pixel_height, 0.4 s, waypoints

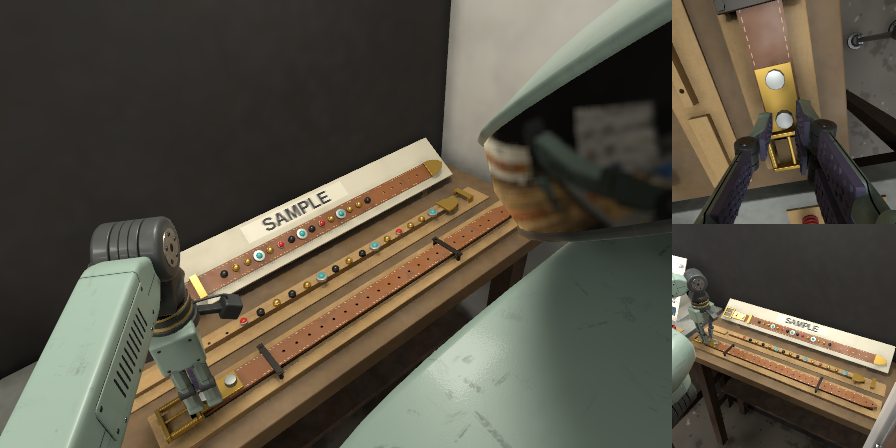R -231 534 356, 0 100 0, 41 0 -91, 22. Base. Camera 576, -5 60 80, 100 8 0

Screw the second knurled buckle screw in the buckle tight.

R200387041500397500499
